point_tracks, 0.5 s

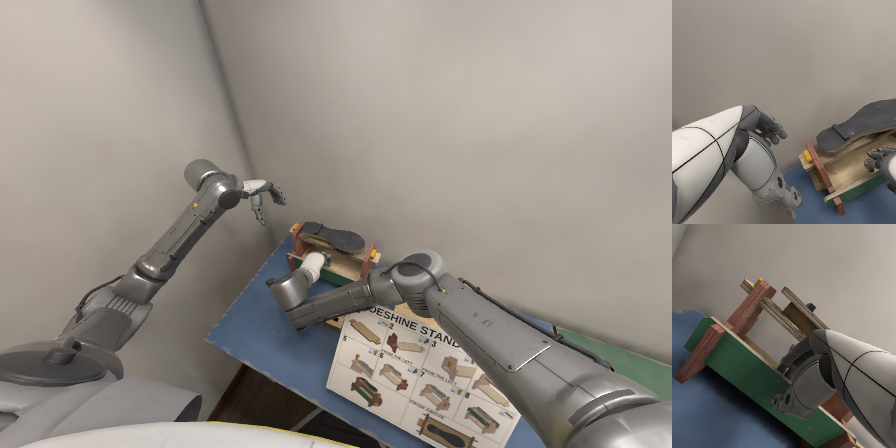R -59 163 815, 23 42 88, 32 -88 34, 30, tips 15 27 134, 25 74 135, 7 73 136, -11 74 131. L -206 -42 733, 22 69 69, -40 71 -58, 81, tips 11 -3 134, 25 -100 135, 6 -100 135, -11 -101 131. Base. Camera 804, 0 -70 -71
0: (307.7, 258.7, 0.709)
1: (316.2, 274.6, 0.806)
2: (321.0, 261.5, 0.823)
3: (0.015, 0.027, 0.134)
4: (0.025, 0.074, 0.135)
5: (0.007, 0.073, 0.136)
6: (-0.011, 0.074, 0.131)
10: (254.8, 180.1, 0.650)
11: (262.9, 221.1, 0.704)
12: (280.3, 200.2, 0.762)
13: (0.011, -0.003, 0.134)
14: (0.025, -0.100, 0.135)
15: (0.006, -0.100, 0.135)
16: (-0.011, -0.101, 0.131)
base: (0.000, 0.000, 0.000)

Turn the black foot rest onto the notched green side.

0: (312.3, 253.7, 0.641)
1: (322.4, 275.4, 0.729)
2: (327.5, 261.2, 0.750)
10: (254.9, 180.0, 0.651)
11: (262.9, 221.0, 0.705)
12: (280.4, 200.2, 0.763)
13: (0.010, -0.003, 0.134)
